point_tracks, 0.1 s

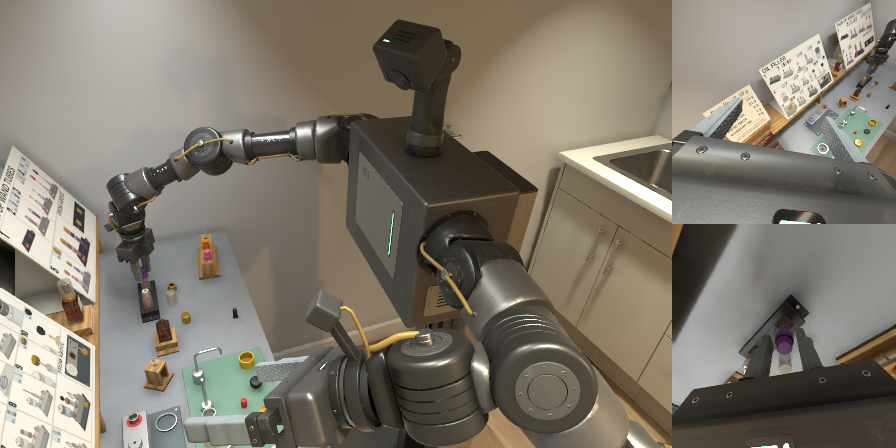R -555 138 1390, -2 84 55, 21 -53 82, 33. L -100 176 492, -89 20 41, 38 -15 91, 110. Base. Camera 978, 3 -84 -55
0: (133.1, 236.8, 1.324)
1: (136.7, 276.8, 1.368)
2: (146.5, 265.5, 1.412)
10: (342.1, 389.5, 0.442)
11: (268.6, 369.1, 0.551)
12: (194.5, 431.5, 0.432)
base: (0.000, 0.000, 0.000)

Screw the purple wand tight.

0: (133.1, 236.9, 1.324)
1: (139.7, 273.3, 1.382)
2: (143.5, 269.0, 1.398)
10: (341.9, 389.5, 0.442)
11: (268.6, 369.1, 0.551)
12: (194.4, 431.5, 0.432)
